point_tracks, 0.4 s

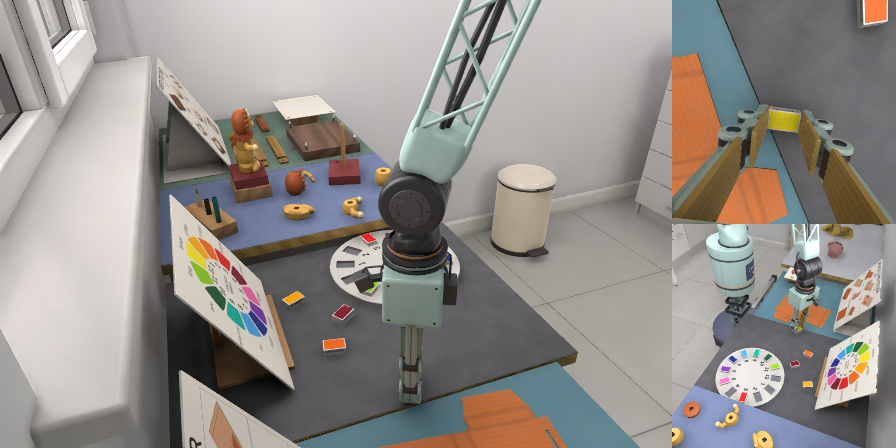R 123 252 808, 6 86 50, 18 -50 84, 40. Base. Camera 664, -6 -86 -50
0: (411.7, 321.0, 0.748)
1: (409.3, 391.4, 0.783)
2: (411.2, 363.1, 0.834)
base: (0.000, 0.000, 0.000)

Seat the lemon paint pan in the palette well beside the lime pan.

0: (411.4, 314.0, 0.744)
1: (408.8, 383.0, 0.782)
2: (411.0, 358.9, 0.826)
